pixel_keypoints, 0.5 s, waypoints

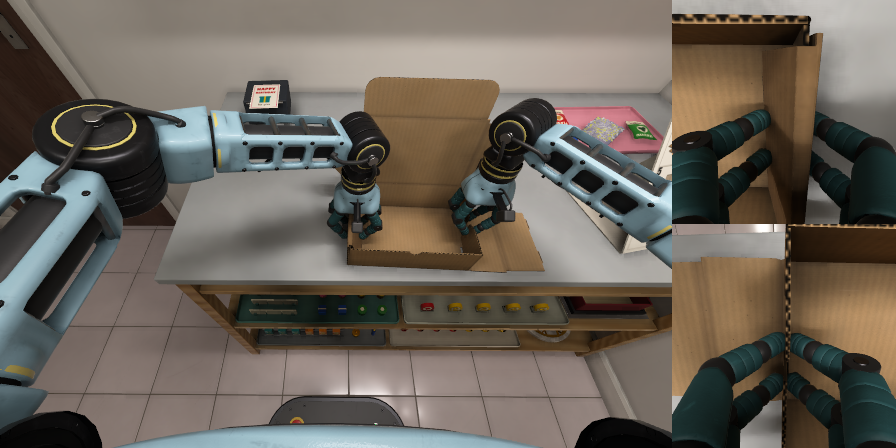R 271 -2 601, 0 63 78, -100 -2 1, 0, tips 20 -4 130, 19 10 130, -19 8 130, -19 -7 130. L 38 6 616, 0 57 82, -100 -4 3, 21, tips 19 19 130, 19 -18 130, -19 -17 130, -19 19 130. Base. Head 1 55. Camera 1341, 0 -58 -82

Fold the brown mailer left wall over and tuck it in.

R655431501635497501625497501t500509496i500490496m500490496r500511494 L520447506505503505528505505t500502501i500497501m500498500r500502500
